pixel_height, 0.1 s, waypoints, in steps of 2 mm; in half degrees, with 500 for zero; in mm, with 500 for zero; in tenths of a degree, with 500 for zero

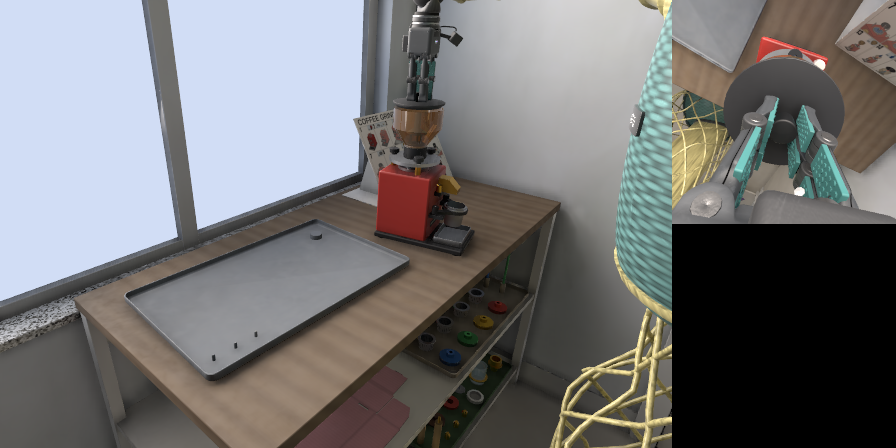R 208 165 1136, 0 100 0, 48 0 88, 23. Base. Camera 1327, 0 42 91, 100 -1 0

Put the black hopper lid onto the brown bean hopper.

R419093580502501500489 B500500500
